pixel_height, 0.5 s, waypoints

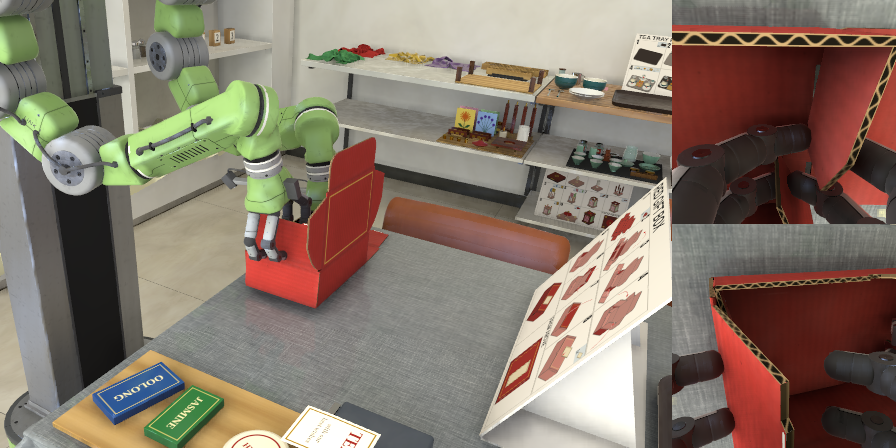R -58 460 895, 23 96 16, 40 -24 88, 54, tips 19 -40 133, 18 30 131, -18 30 131, -18 -38 131. L 27 529 1021, 18 98 -7, 44 -2 90, 0, tips 19 23 148, 18 8 137, -18 -5 143, -18 9 144. Base. Camera 551, 3 42 91, 100 -6 0

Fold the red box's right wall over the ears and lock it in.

R264249112502499499480t499519496i500500499m500500500r500509499 L329254010499501503500t501471489i500510492m500514493r500481491 B500501501
